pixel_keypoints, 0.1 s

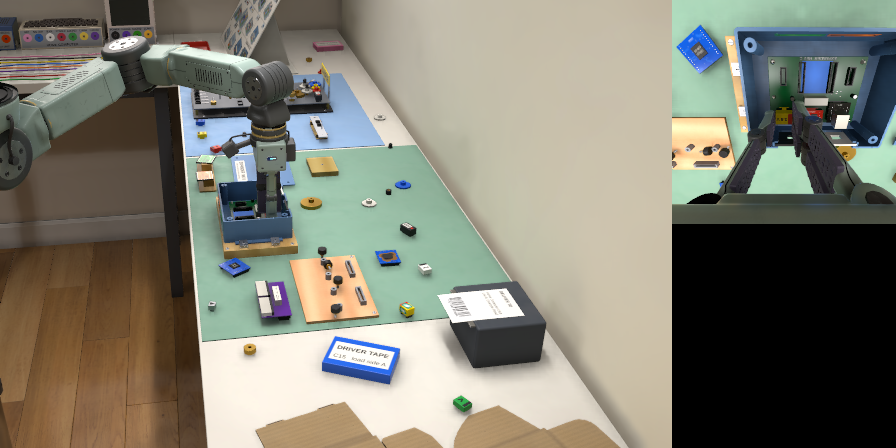R -124 -31 1583, -2 88 48, -19 -48 86, 21. Base. Camera 1578, 2 -88 -48

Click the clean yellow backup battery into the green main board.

R434398504435489507433478501 B500500500
